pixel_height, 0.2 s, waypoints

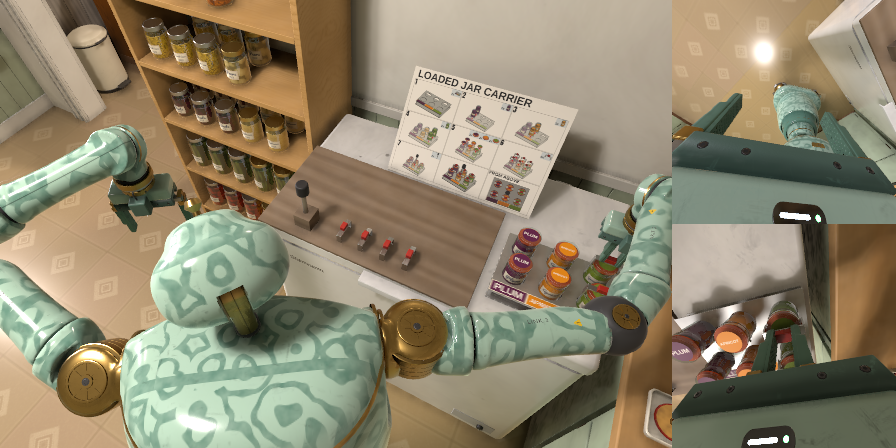R 576 846 516, 0 100 0, 88 -1 -48, 21. L -398 720 552, 0 100 0, 99 0 10, 110. Base. Camera 968, -3 80 60, 100 4 0

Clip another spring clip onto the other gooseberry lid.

R609260114500500500489 L160221248 B500500500
